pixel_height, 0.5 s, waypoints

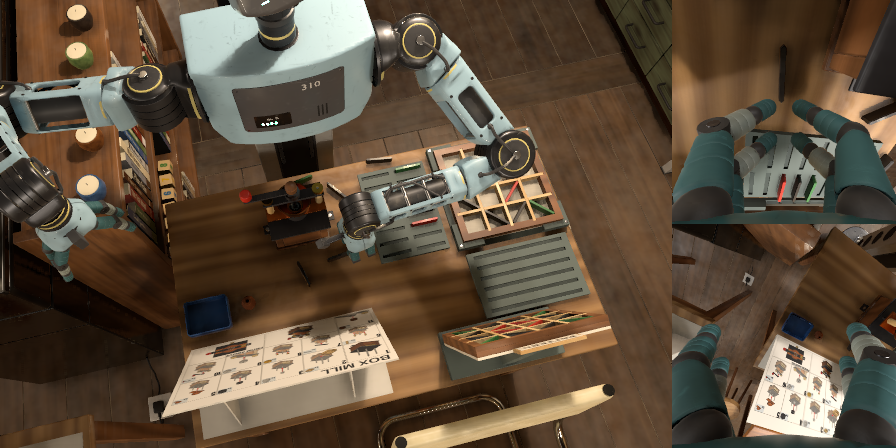R -441 879 306, 0 100 0, 73 0 68, 112, tips 19 -66 131, 19 66 131, -19 66 131, -19 -66 131. L 20 1171 404, -2 100 8, -38 -8 92, 14, tips 19 15 131, 19 -15 131, -19 -15 131, -19 15 131. Base. Camera 1232, -2 93 36, 100 2 0

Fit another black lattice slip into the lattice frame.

R092242353500500500500r500500500 L340250041500504501501t500500500i500500500m500500500r500500500 B500500500
